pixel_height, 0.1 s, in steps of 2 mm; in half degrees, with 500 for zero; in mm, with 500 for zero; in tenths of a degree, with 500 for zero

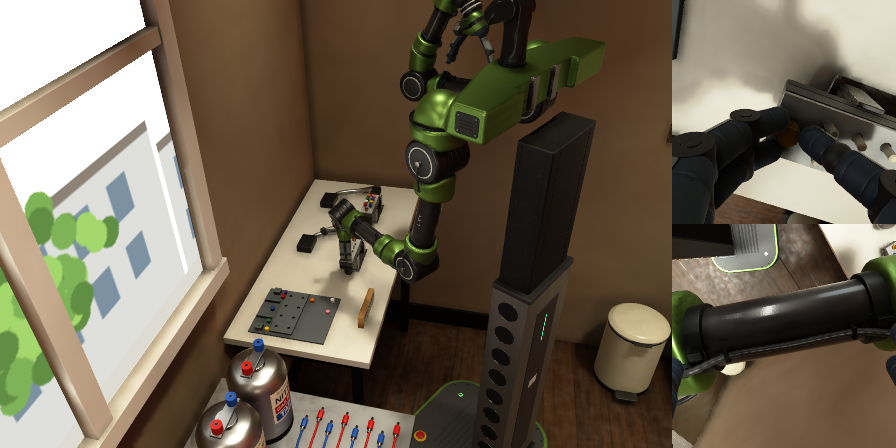R 373 635 1704, 0 100 0, -71 0 71, 126, tips 0 -75 146, 12 74 147, -12 74 147. L -30 1307 1651, 0 100 -5, 2 5 100, 8, tips 0 18 145, 12 -5 147, -12 -8 147. Base. Camera 2261, -3 58 82, 100 5 0

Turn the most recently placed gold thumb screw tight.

R470062813 L345255477502451501499t500500501i500501499m500501499 B500500500
